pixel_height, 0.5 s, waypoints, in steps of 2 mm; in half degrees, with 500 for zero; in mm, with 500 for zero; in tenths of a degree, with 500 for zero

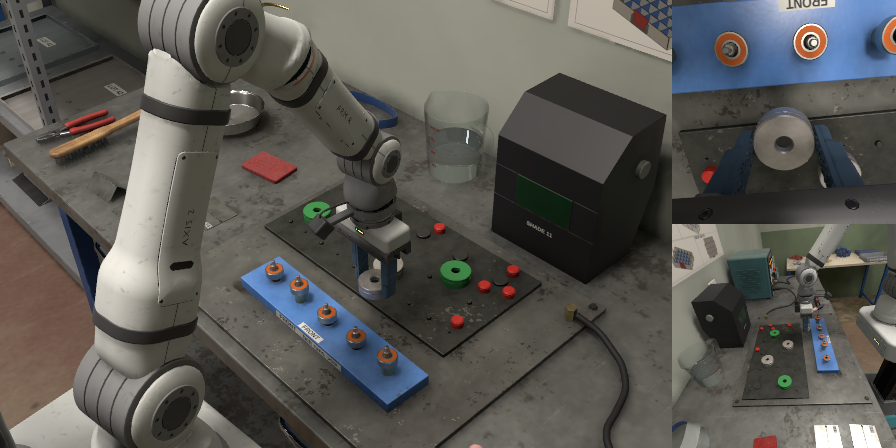R 14 831 938, 1 100 1, -64 0 77, 49. Base. Camera 1823, -3 61 79, 100 5 0

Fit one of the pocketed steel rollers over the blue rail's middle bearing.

R325282505499501501486 B500500500
